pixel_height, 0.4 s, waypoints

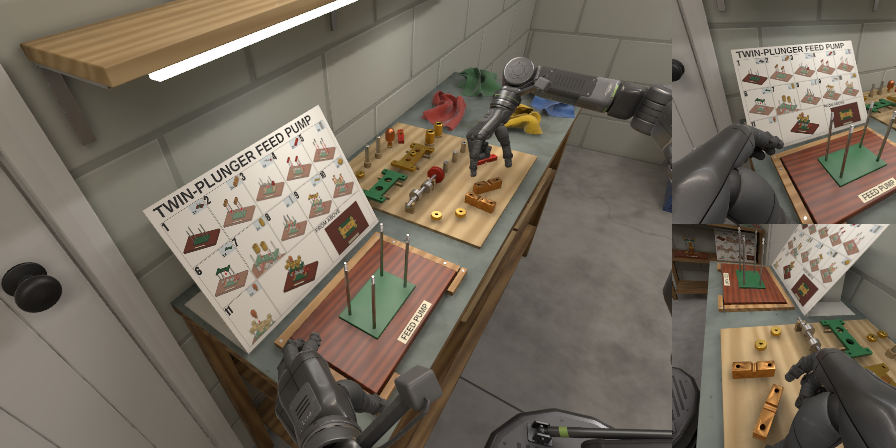R 337 544 805, 13 90 -41, -95 0 -31, 56, tips 15 -2 125, 15 95 126, 6 43 74, -10 40 66, -21 39 60. L -26 457 242, 29 79 54, 73 18 -66, 96, tips 15 12 123, 21 -106 124, 4 -106 125, -13 -107 122, -28 -104 102. Base. Camera 610, -5 65 75, 100 8 0

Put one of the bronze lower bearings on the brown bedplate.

R488177043501500499500t501499500i501501500m500500500r500500500l500500500 L343371152500500500500 B500500500
